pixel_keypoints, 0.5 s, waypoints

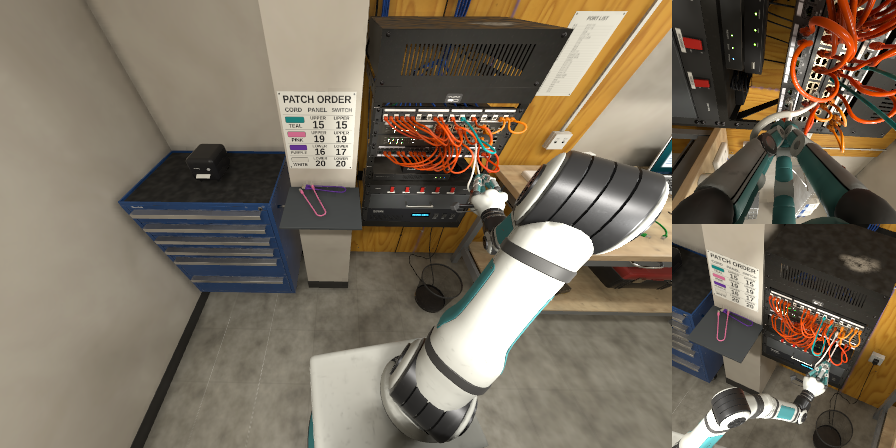R 498 -151 773, 15 -80 58, 68 -35 -65, 1, tips 0 -8 151, 8 -2 151, 5 8 149, -5 7 151, -9 -3 151. Base. Camera 1622, 0 -69 -73

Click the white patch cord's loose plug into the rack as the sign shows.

R656471493632441520658424472t500543466i448516449m473463453r532455449l552517449 B500500500
